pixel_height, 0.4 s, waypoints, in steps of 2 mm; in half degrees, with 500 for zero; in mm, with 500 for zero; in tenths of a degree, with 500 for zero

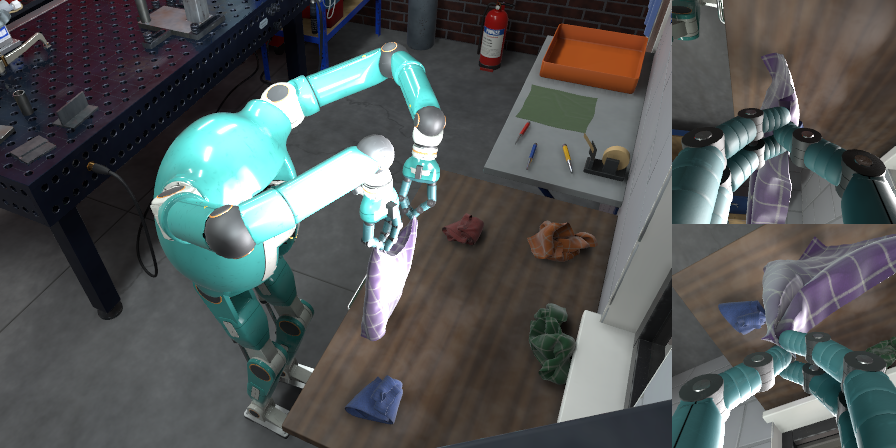R 60 898 851, 7 100 -4, 74 -2 67, 0, tips 0 -3 142, 12 5 145, -12 2 144. L 154 1009 1060, -15 91 -38, 94 1 -35, 0, tips 0 1 142, 12 -4 144, -12 -3 146. Base. Camera 2078, -3 70 71, 100 4 0

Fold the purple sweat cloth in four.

R378252582503531502500t500517490i500485492m500488493 L414204547517504492500t500484491i500513494m500516492 B501500500
